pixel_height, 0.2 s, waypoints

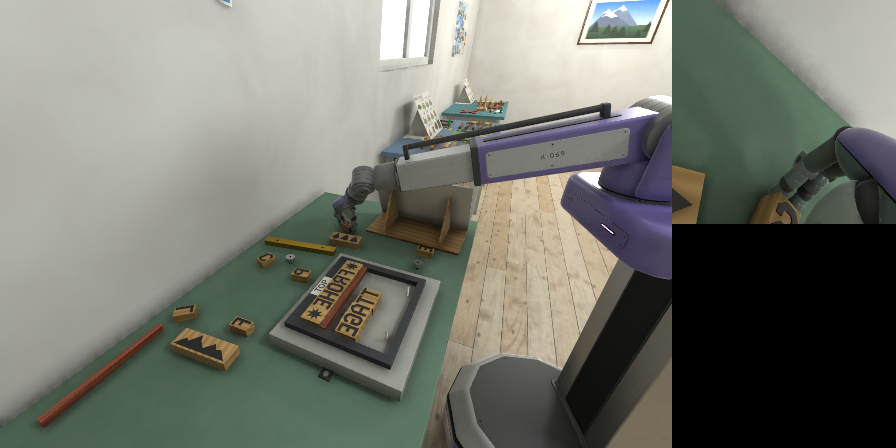R 33 516 945, 19 97 15, -61 0 79, 40, tips 15 16 122, 24 71 123, 6 72 123, -8 29 70, -16 30 60. Base. Camera 536, 0 48 88, 100 1 0

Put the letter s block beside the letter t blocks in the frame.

R346222026500500500485t502520495i499489498m499492498r500499497l501500499
